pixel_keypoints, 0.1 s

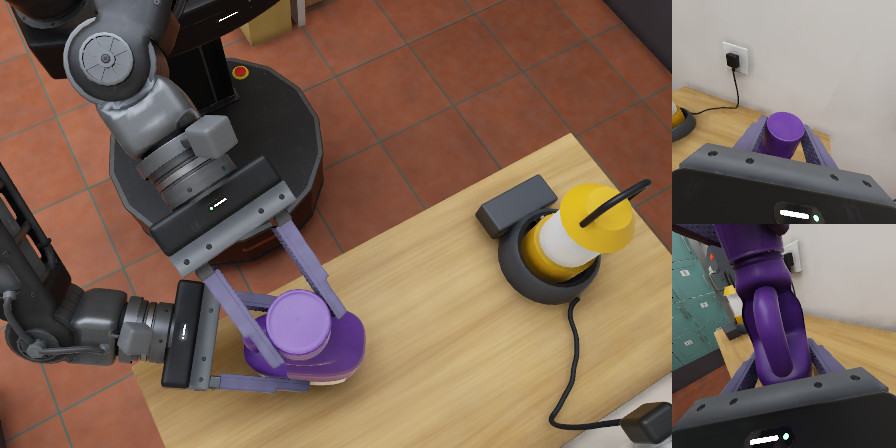R -41 140 608, 96 16 24, -6 93 -35, 73. L -30 91 468, 54 82 17, -78 57 -25, 57. Camera 687, 3 -37 -93

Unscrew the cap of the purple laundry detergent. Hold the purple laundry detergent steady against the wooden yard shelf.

R356666500466628496460739503 L385481490434686493495616488
